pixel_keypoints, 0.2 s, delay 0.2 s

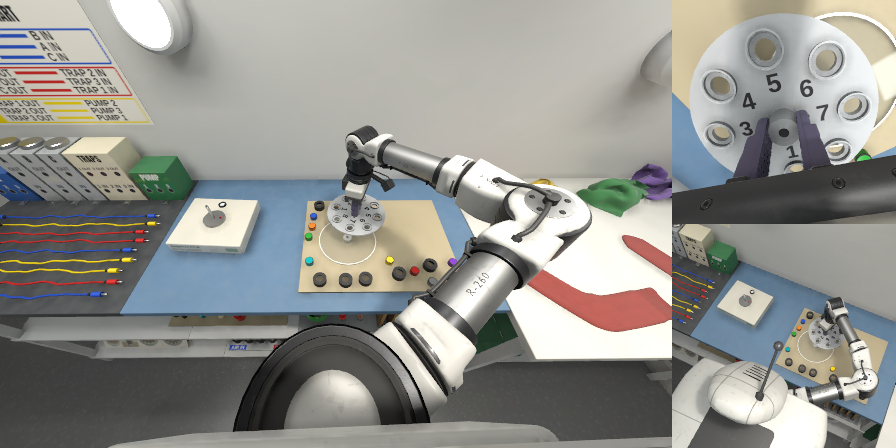R 64 -48 705, 1 65 76, -34 72 -61, 25. Base. Head -2 50. Camera 600, 0 -64 -76

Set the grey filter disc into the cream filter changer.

R494424483495466482495477490 B500500500 E500500
